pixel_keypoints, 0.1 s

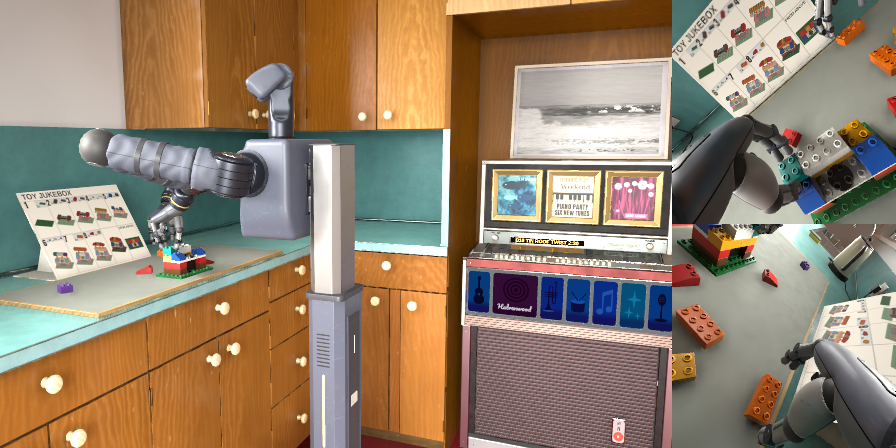R -622 57 2181, 1 99 13, -32 13 -94, 85, tips 15 -3 124, 24 97 126, 6 97 125, -10 40 66, -22 39 60. L -508 65 1834, 1 99 13, 89 5 -44, 32, tips 15 -22 124, 24 -70 125, 6 -69 125, -10 -43 56, -22 -42 51. Base. Camera 413, -1 -99 -13

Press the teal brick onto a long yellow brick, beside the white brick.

R328473500336519498322525502t500500500i500500499m500499500r500500499l500500500 L336465496345525495330523497t500503500i500495500m500494500r500504503l501502505 B500500500
